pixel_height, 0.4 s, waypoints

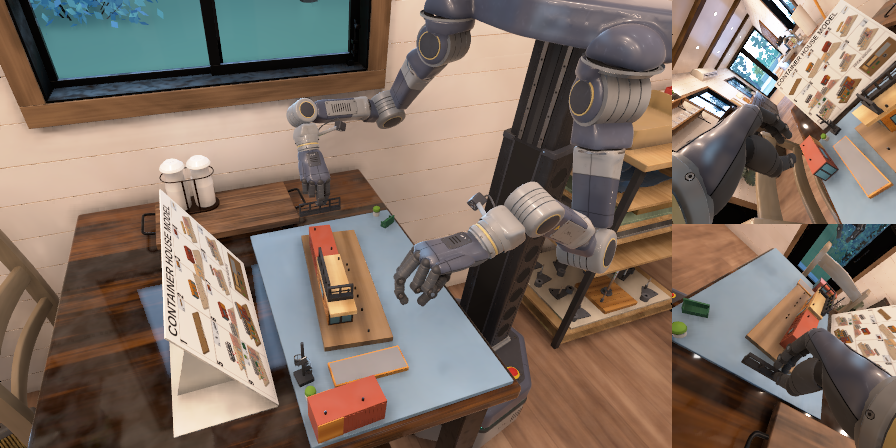R -36 683 1011, 0 100 0, 32 0 -95, 2, tips 15 36 124, 24 53 126, 6 53 126, -10 41 60, -22 41 54. L 136 543 516, -36 90 -25, 91 40 12, 23, tips 15 -28 124, 24 -65 126, 6 -65 126, -10 -41 66, -21 -39 59. Base. Camera 787, 1 61 80, 100 -1 0

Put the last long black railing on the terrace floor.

R320193127500503500498t501507498i499497499m500497499r500500500l500500500 L412295244500500500499t500500500i500500500m500500500r500500500l501500499 B500500500
